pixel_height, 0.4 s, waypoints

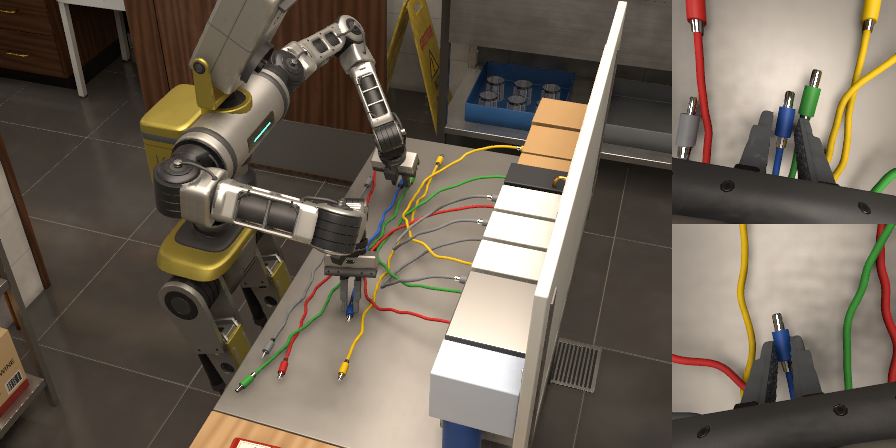R -19 1280 1344, -5 91 -42, -99 0 12, 14. L 118 1276 1802, 18 90 40, 93 -2 -37, 23. Base. Camera 1297, -2 62 79, 100 4 0

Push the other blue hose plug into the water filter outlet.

R350305017500500500486 L399178032499500502499 B500500500
